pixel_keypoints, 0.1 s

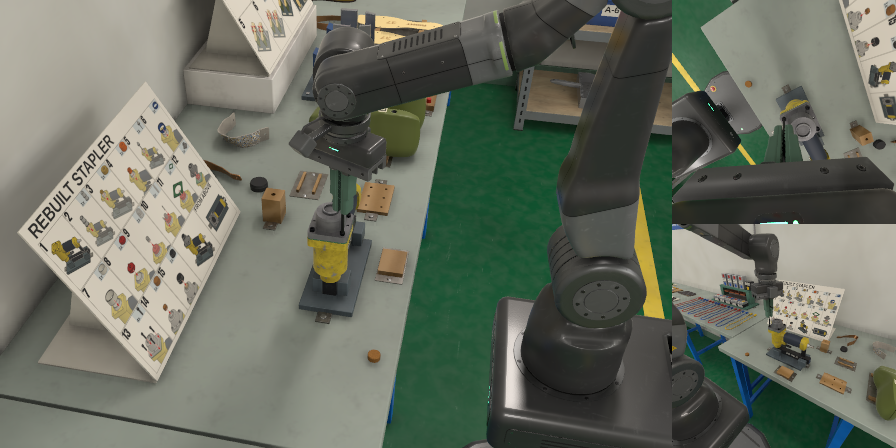R 10 -30 1089, -1 78 62, -83 -36 44, 3. Base. Camera 1673, 1 -78 -62

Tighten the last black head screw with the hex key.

R507363500509473499503463501
